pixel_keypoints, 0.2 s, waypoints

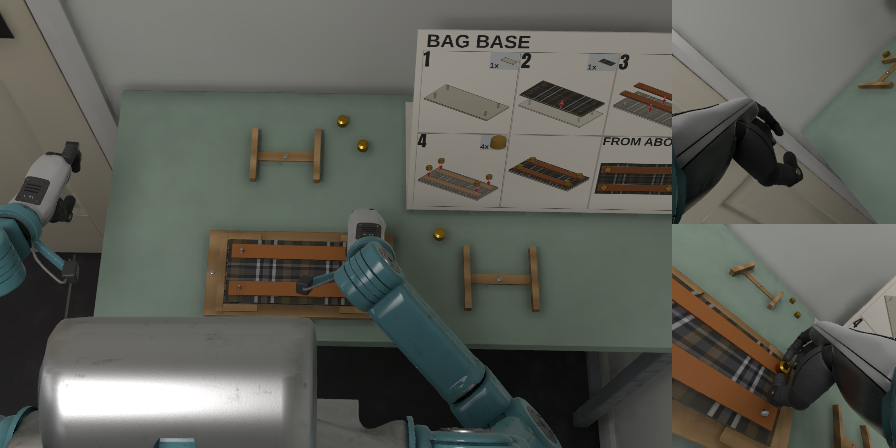R 38 45 1380, 1 39 92, 9 -92 39, 12, tips 17 27 107, 18 66 108, 7 43 74. L -374 -57 1321, 9 -3 100, -18 98 4, 19, tips 17 -23 106, 17 -70 108, 6 -43 74. Base. Camera 1310, -1 -39 -92

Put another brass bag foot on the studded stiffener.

R527455469523524471526489473t500496500i499504500m500500500 L206435500237460500242416500t500500500i500500499m500500500 B500499500
